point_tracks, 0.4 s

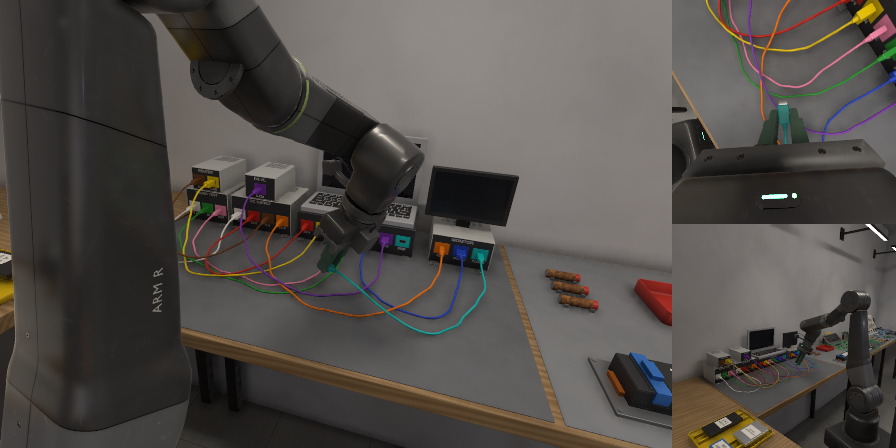R -12 67 634, -38 68 62, 67 -26 70, 16. Base. Camera 392, 6 -91 -40
0: (356.7, 213.4, 0.559)
1: (320.9, 264.6, 0.622)
2: (334.8, 257.8, 0.646)
base: (0.000, 0.000, 0.000)

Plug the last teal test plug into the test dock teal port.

0: (377.5, 207.4, 0.580)
1: (349.5, 253.3, 0.659)
2: (358.5, 251.2, 0.669)
